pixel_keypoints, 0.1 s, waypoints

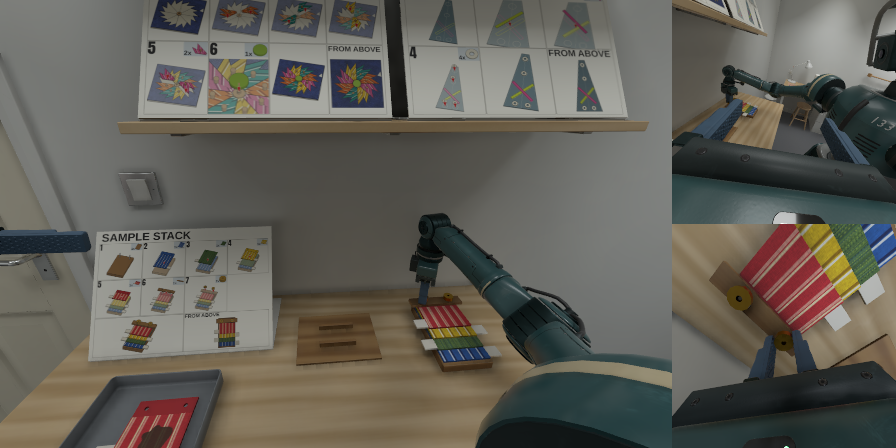R 241 198 721, -1 93 38, -40 34 -85, 25. L -256 40 211, 98 -1 20, 19 36 -91, 110. Base. Camera 534, 0 -92 -39

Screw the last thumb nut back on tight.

R592550502587602496586612505 L079583502
